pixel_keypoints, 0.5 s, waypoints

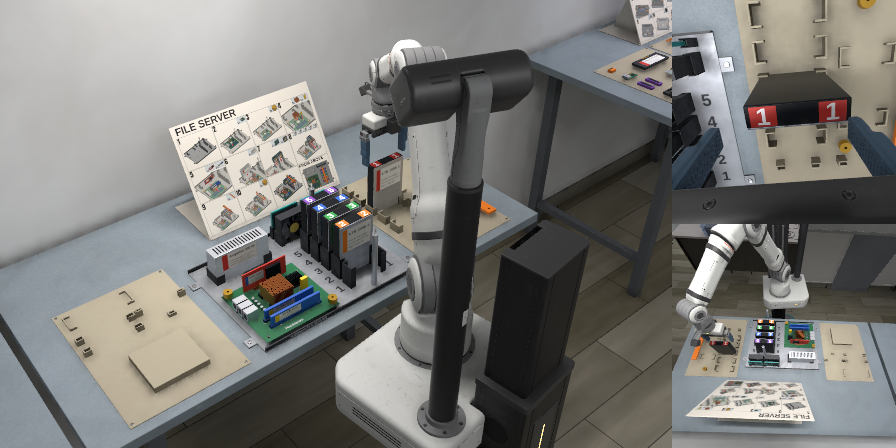R 123 -181 1981, 2 81 59, 79 -37 49, 110. Base. Camera 1208, -1 -80 -59

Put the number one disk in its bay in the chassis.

R550327506529401506567377506 B500500500
